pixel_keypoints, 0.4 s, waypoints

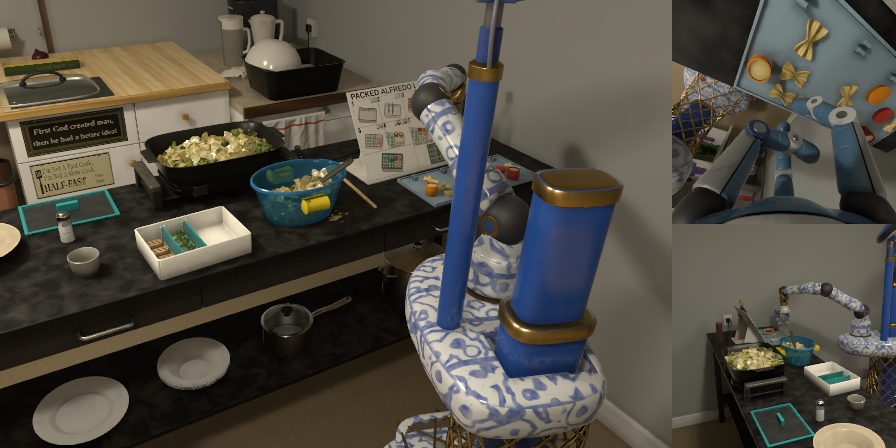R 342 -203 1848, 3 86 51, 87 -27 41, 32, tips 0 29 102, 18 11 147, -19 10 147. Base. Camera 1690, 2 -87 -50

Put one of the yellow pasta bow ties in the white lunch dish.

R613364517606420519616414518t500500500i500500500m500500500 B500500500
